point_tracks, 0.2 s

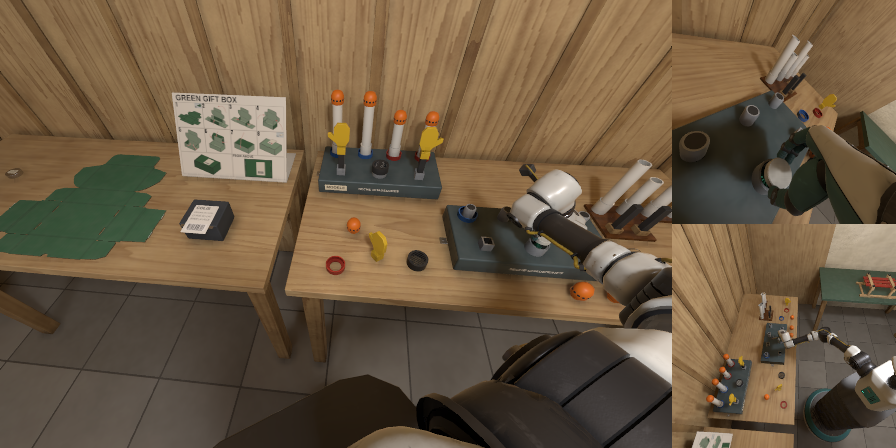R 565 30 769, 2 65 76, 98 -15 10, 38, tips 15 19 124, 24 72 126, 7 72 125, -10 43 56, -22 42 51. Base. Head -25 48. Camera 721, 0 -66 -75
0: (571.1, 203.0, 0.678)
1: (534.2, 235.9, 0.767)
2: (553.9, 232.6, 0.772)
3: (0.015, 0.019, 0.124)
4: (0.024, 0.072, 0.126)
5: (0.007, 0.072, 0.125)
6: (-0.010, 0.043, 0.056)
7: (-0.022, 0.042, 0.051)
base: (0.000, 0.000, 0.000)
head: (-0.435, 0.839)

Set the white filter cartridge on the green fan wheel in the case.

0: (571.9, 203.1, 0.679)
1: (537.3, 235.5, 0.768)
2: (552.0, 233.2, 0.772)
3: (0.016, 0.030, 0.123)
4: (0.023, 0.065, 0.124)
5: (0.006, 0.066, 0.124)
6: (-0.011, 0.043, 0.056)
